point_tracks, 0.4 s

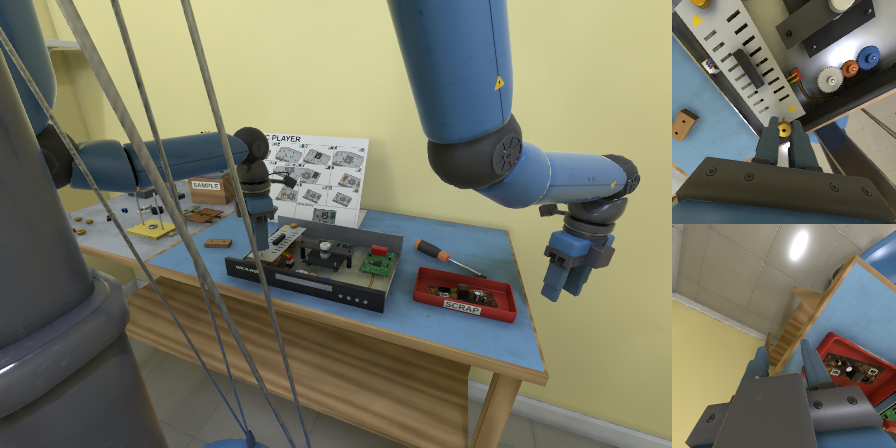R 435 127 592, -1 90 43, -95 13 -29, 46. L -177 43 719, -1 91 42, 48 38 -79, 18. Base. Camera 436, 1 -90 -43
0: (582.4, 233.5, 0.541)
1: (572.9, 285.7, 0.602)
2: (547.5, 292.1, 0.583)
10: (254.3, 193.1, 0.668)
11: (261.8, 245.0, 0.704)
12: (257.3, 238.1, 0.734)
base: (0.000, 0.000, 0.000)

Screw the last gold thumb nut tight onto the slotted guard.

0: (582.5, 233.5, 0.541)
1: (572.9, 285.6, 0.602)
2: (547.6, 292.1, 0.582)
10: (254.5, 198.8, 0.674)
11: (261.7, 249.7, 0.711)
12: (257.7, 243.4, 0.738)
